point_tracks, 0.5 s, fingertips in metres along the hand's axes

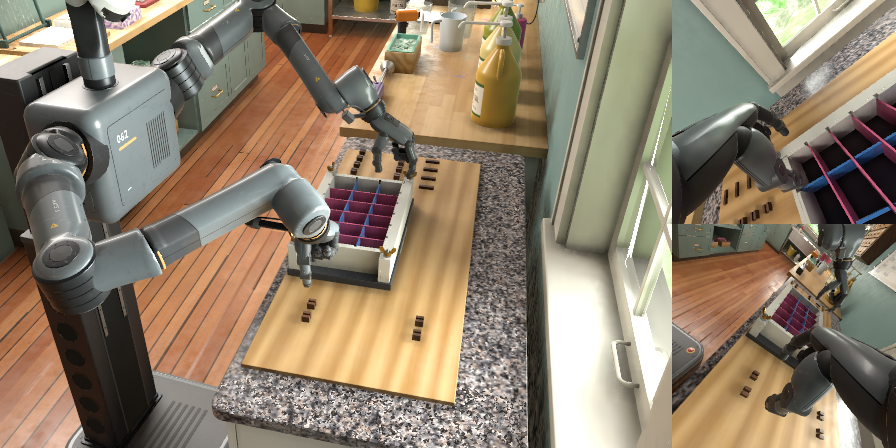R -43 81 1214, 0 83 55, 26 -53 81, 38, tips 17 9 124, 27 84 125, 6 44 75, -13 40 67. L 140 -132 1539, 0 84 54, -97 -13 20, 39, tips 17 -9 124, 27 -84 125, 6 -44 74, -13 -40 67. Base. Camera 874, 0 -84 -55
0: (311.0, 212.1, 1.148)
1: (307.5, 275.1, 1.191)
2: (316.5, 257.0, 1.238)
3 thumb: (0.017, 0.009, 0.124)
4 index: (0.027, 0.084, 0.125)
5 middle: (0.006, 0.044, 0.075)
6 ring: (-0.013, 0.040, 0.067)
10: (396.4, 121.3, 1.474)
11: (381.6, 166.3, 1.545)
12: (405.9, 169.1, 1.533)
13 thumb: (0.017, -0.009, 0.124)
14 index: (0.027, -0.084, 0.125)
15 middle: (0.006, -0.044, 0.074)
16 ring: (-0.013, -0.040, 0.067)
base: (0.000, 0.000, 0.000)

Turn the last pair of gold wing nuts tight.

0: (297.9, 182.6, 1.238)
1: (304.3, 241.8, 1.282)
2: (295.1, 226.5, 1.327)
6 ring: (-0.013, 0.040, 0.066)
10: (405.1, 113.0, 1.514)
11: (390.4, 158.7, 1.579)
12: (414.3, 158.6, 1.579)
